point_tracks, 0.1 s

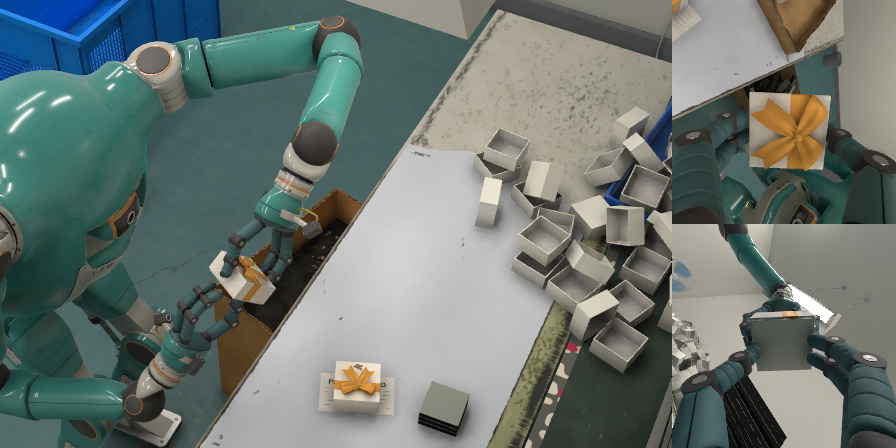R -178 117 1562, 61 -76 -23, -55 -20 -81, 50, tips 0 -34 145, 12 33 146, -12 33 146. L -142 80 1553, -46 88 10, -54 -19 -82, 71, tips 0 49 145, 12 -40 146, -12 -40 146. Camera 2157, 4 -68 -73
0: (181.8, 349.5, 1.589)
1: (238.3, 298.2, 1.591)
2: (210.3, 292.2, 1.533)
3: (0.000, -0.034, 0.145)
4: (0.012, 0.033, 0.146)
5: (-0.012, 0.033, 0.146)
10: (280.8, 206.7, 1.541)
11: (228.4, 268.3, 1.516)
12: (263.7, 276.9, 1.591)
13: (0.000, 0.049, 0.145)
14: (0.012, -0.040, 0.146)
15: (-0.012, -0.040, 0.146)

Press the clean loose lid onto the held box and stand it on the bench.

0: (181.8, 349.7, 1.589)
1: (239.8, 298.7, 1.593)
2: (208.8, 292.1, 1.530)
3: (0.000, -0.037, 0.146)
4: (0.012, 0.038, 0.147)
5: (-0.012, 0.038, 0.147)
10: (280.8, 206.5, 1.541)
11: (231.6, 268.9, 1.522)
12: (260.9, 276.1, 1.584)
13: (0.000, 0.036, 0.145)
14: (0.012, -0.030, 0.145)
15: (-0.012, -0.030, 0.145)
